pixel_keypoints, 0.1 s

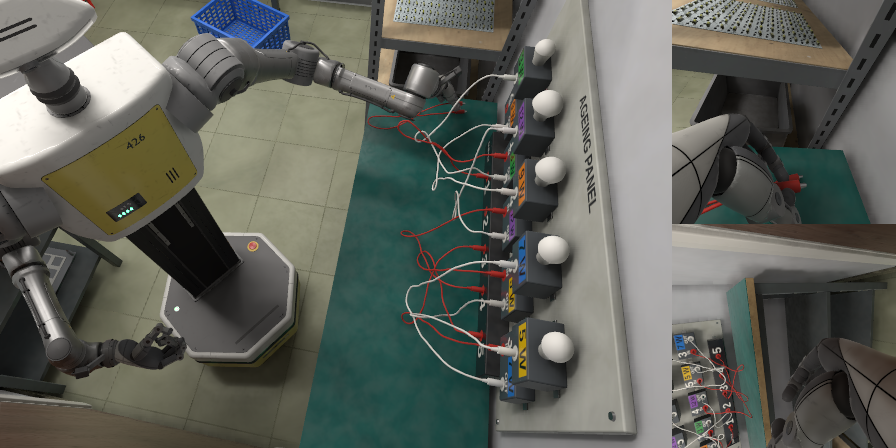R -384 266 995, 77 -64 -5, 60 68 43, 10, tips 17 32 122, 18 70 123, 7 47 80, -11 43 71. L 376 -372 1279, 66 49 57, 0 76 -65, 1, tips 18 -38 122, 19 -62 124, 7 -48 68, -11 -47 60. Base. Camera 1868, -2 -45 -90

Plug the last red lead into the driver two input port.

R304709500t500500500i500500500m500500500r500501500 L599268476620316471620313468t501490496i502510495m500500500r500500500 B500500500
